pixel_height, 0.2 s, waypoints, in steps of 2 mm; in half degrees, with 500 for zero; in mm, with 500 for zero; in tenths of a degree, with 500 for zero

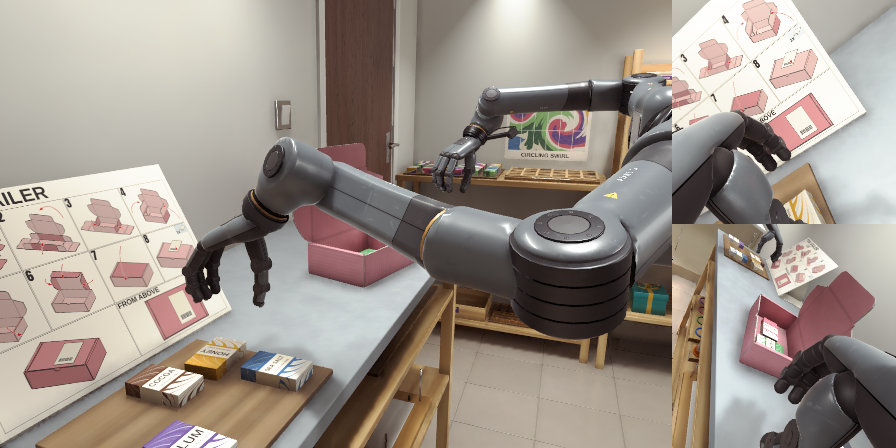R 309 226 1316, -12 99 -7, -84 -14 -53, 40, tips 16 19 124, 26 75 125, 6 75 124, -15 75 120. L -154 277 713, -5 100 2, 93 5 -35, 64, tips 17 -6 123, 27 -87 125, 6 -87 125, -16 -87 121. Base. Camera 1240, 0 24 97, 100 1 0

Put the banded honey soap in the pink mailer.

R455186507500500500501t500500500i500500500m500500500r500499500 L217303479500495500499t500500500i500500500m500500500r500500500 B500500500
